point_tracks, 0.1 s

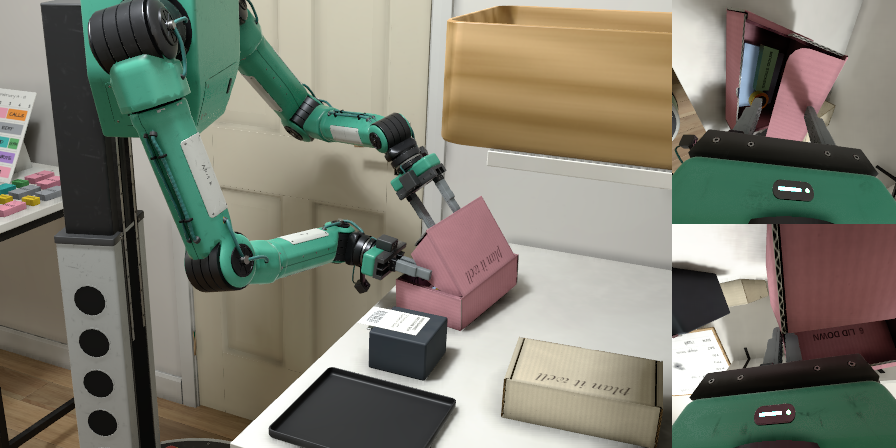R 183 98 1627, 87 29 -40, 48 -29 83, 6. L 225 -20 1720, 52 85 -9, 62 -45 -64, 64. Base. Camera 749, 1 -94 -34
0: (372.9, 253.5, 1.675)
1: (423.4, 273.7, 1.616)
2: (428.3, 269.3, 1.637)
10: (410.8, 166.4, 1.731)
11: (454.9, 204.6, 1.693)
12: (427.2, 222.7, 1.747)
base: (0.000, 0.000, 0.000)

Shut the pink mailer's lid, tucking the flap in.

0: (369.7, 255.7, 1.670)
1: (422.2, 274.5, 1.619)
2: (425.5, 271.1, 1.636)
10: (406.5, 168.1, 1.733)
11: (451.4, 205.8, 1.698)
12: (423.0, 224.3, 1.750)
